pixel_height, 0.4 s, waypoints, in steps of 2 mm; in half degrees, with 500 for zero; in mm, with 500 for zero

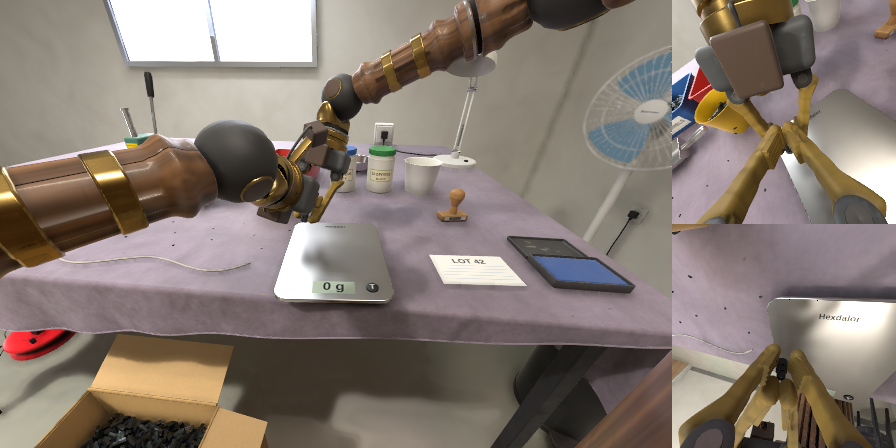R -50 199 405, -29 90 -32, 92 18 -33, 11. L -49 170 393, 19 53 82, 93 18 -33, 0. Camera 1043, 1 48 88, 100 -1 0

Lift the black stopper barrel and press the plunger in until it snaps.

R306207428499500501489 L304209428498499501501
